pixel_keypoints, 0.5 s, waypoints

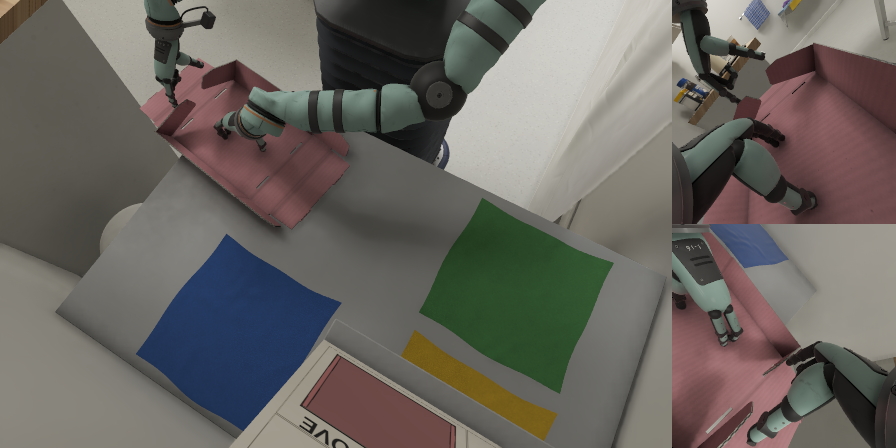R -312 -291 888, 16 17 97, -51 86 -7, 61, tips 13 -11 103, 13 89 104, 5 37 62. L -197 -180 919, 2 36 93, 89 41 -18, 76, tips 14 3 103, 18 -86 105, 3 -85 105. Base. Camera 1598, -3 -36 -93

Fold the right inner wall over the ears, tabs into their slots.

R309201507347242513328291493t500500501i500500500m500500501 L396327509428389507393367507t501499501m500499502 B500500500
